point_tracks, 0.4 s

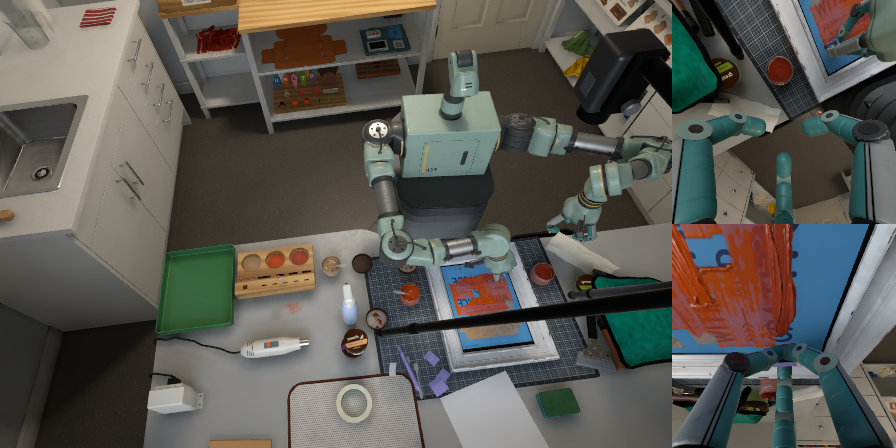R 545 156 1322, 40 46 79, 37 -87 32, 1, tips 0 -8 146, 6 1 146, -10 7 147. L 682 18 1191, 7 53 84, -99 12 0, 44, tips 0 30 133, 26 -15 133, -26 -15 133. Base. Camera 1280, -7 -53 -84
0: (497.1, 255.8, 1.227)
1: (499.4, 273.2, 1.319)
2: (500.9, 267.3, 1.326)
3: (0.000, -0.008, 0.146)
4: (0.006, 0.001, 0.146)
5: (-0.010, 0.007, 0.147)
10: (583.1, 206.1, 1.090)
11: (553.9, 230.4, 1.191)
12: (575.4, 227.9, 1.191)
13: (0.000, 0.030, 0.133)
14: (0.026, -0.015, 0.133)
15: (-0.026, -0.015, 0.133)
base: (0.000, 0.000, 0.000)

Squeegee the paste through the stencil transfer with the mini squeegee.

0: (472.9, 259.1, 1.231)
1: (476.4, 277.2, 1.321)
2: (478.6, 269.3, 1.331)
3: (0.000, 0.007, 0.137)
4: (-0.014, -0.008, 0.132)
5: (0.012, -0.007, 0.131)
10: (583.3, 206.4, 1.090)
11: (554.1, 230.6, 1.191)
12: (575.6, 228.1, 1.191)
15: (-0.026, -0.016, 0.133)
base: (0.000, 0.000, 0.001)
